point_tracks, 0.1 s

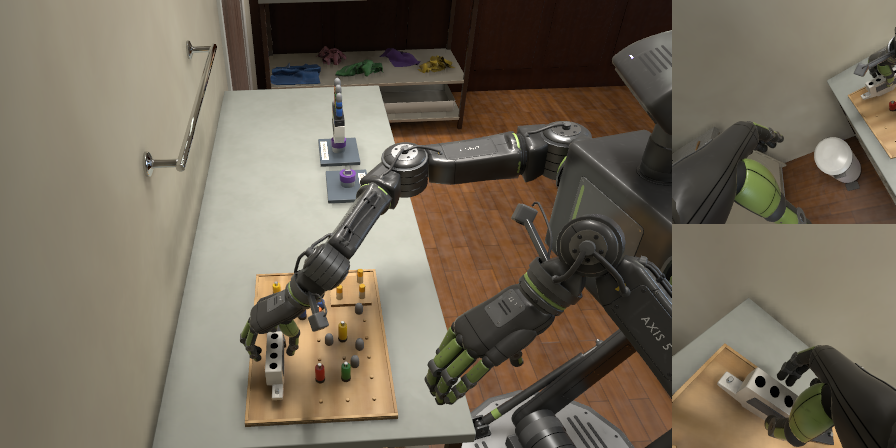R -118 240 1121, 1 78 62, -100 5 -5, 46, tips 15 16 124, 24 77 125, 6 77 125, -10 40 66, -22 39 60. L 179 187 760, 1 79 61, 96 -18 21, 96, tips 15 12 123, 21 -106 124, 4 -106 125, -13 -107 122, -28 -104 102. Base. Camera 949, -1 -79 -61
0: (267.8, 305.9, 1.046)
1: (290.2, 348.8, 1.122)
2: (255.3, 350.9, 1.119)
3: (0.015, 0.016, 0.124)
4: (0.024, 0.077, 0.125)
5: (0.006, 0.077, 0.125)
6: (-0.010, 0.040, 0.066)
7: (-0.022, 0.039, 0.060)
10: (488.1, 302.0, 0.687)
11: (515.0, 358.0, 0.772)
12: (432.8, 378.9, 0.748)
13: (0.015, 0.012, 0.123)
14: (0.021, -0.106, 0.124)
15: (0.004, -0.106, 0.125)
16: (-0.013, -0.107, 0.122)
17: (-0.028, -0.104, 0.102)
base: (0.000, 0.000, 0.000)

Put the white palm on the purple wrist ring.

0: (268.3, 308.1, 1.049)
1: (290.6, 350.9, 1.125)
2: (255.9, 352.9, 1.122)
4: (0.024, 0.077, 0.126)
6: (-0.010, 0.041, 0.065)
7: (-0.021, 0.039, 0.060)
10: (488.1, 301.8, 0.687)
11: (515.1, 357.9, 0.772)
12: (432.9, 378.8, 0.748)
